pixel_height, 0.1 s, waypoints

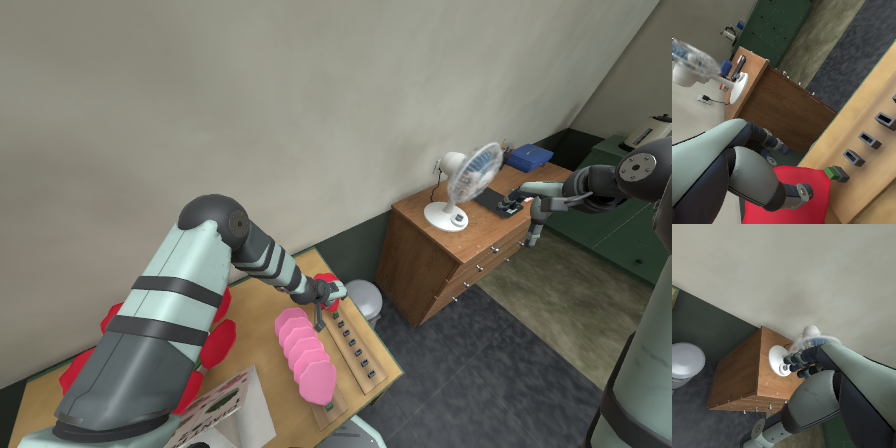R 345 305 306, 0 100 0, 3 0 100, 81, tips 13 -10 103, 18 89 104, 3 90 105, -11 90 102. L -2 685 330, -6 100 8, -85 -1 -52, 27, tips 12 -13 105, 12 -67 106, 6 -37 62, -8 -34 55. Base. Camera 825, 0 71 71, 100 0 0

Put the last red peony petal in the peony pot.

R514222520 L334305109500499500494t500495500i500506500m500500500r500500499 B500499500
